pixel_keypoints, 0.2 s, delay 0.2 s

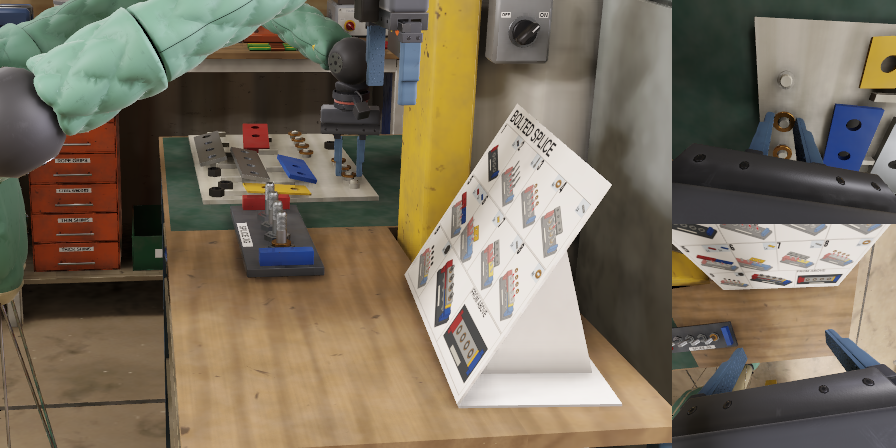R 66 -168 1351, -3 95 30, 28 30 -91, 110. L 25 -104 2141, -2 95 30, -100 -3 0, 28. Camera 581, 3 -95 -30

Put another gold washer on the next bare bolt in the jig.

R558144500537277500571306500 L508298475501393476511393476
